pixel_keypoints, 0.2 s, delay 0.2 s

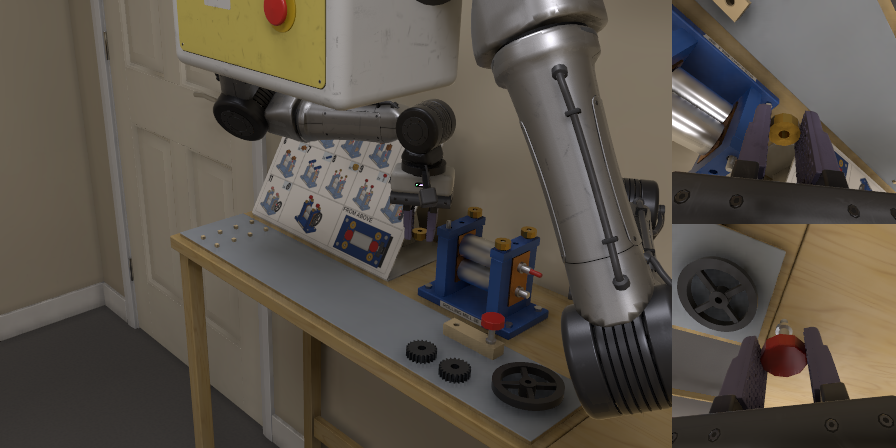R 345 138 1012, -1 91 41, 95 13 -29, 34. L 136 9 1259, -1 92 39, -98 -9 19, 24. Base. Camera 668, 1 -92 -40

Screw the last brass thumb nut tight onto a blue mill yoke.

R776532500755654495770658505 L617363524606466521618468524 B500500500
